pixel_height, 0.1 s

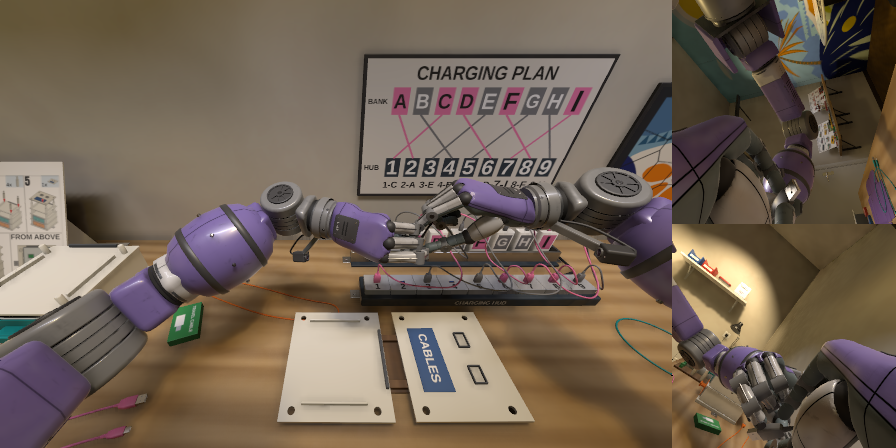R 135 215 293, -69 72 9, -71 -70 7, 11, tips 15 29 125, 15 66 126, 6 43 74, -10 40 66. L 128 228 291, 94 26 22, -30 30 91, 4, tips 17 -33 107, 18 -59 108, 7 -45 65, -10 -43 57. Base. Head 0 33. Camera 441, 0 54 84, 100 0 0

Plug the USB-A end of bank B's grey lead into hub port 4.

R422240222500500500499t500500500i500500500m500500500r500500501 L419246213500500500496t500495498i501504498m500500500r500500500
